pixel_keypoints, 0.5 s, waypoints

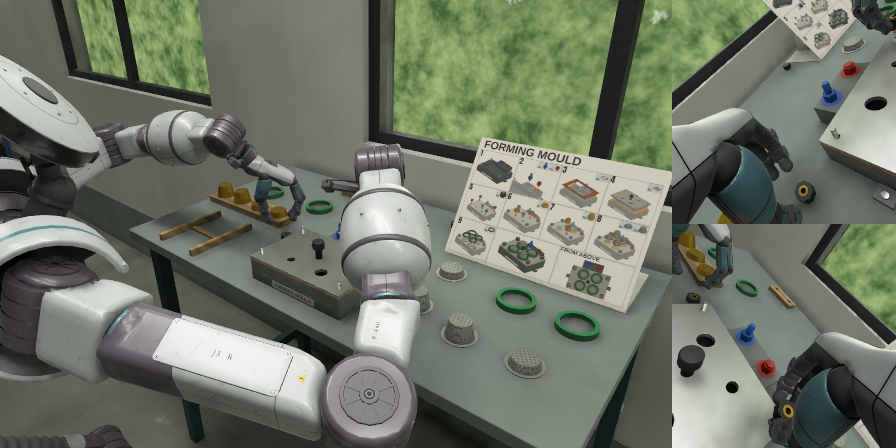R 92 45 1138, 5 89 45, 19 -45 87, 18, tips 22 38 153, 33 76 154, 8 78 155. L -146 -24 1366, 3 90 43, -94 17 -30, 42, tips 22 -27 153, 34 -89 154, 9 -89 154. Base. Camera 1511, -3 -90 -44

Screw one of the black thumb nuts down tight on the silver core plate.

R539461504540539510541531498t500523492i499490496m499486494 L440421500432488499456482501t500500500i500500500m500500500 B500500500
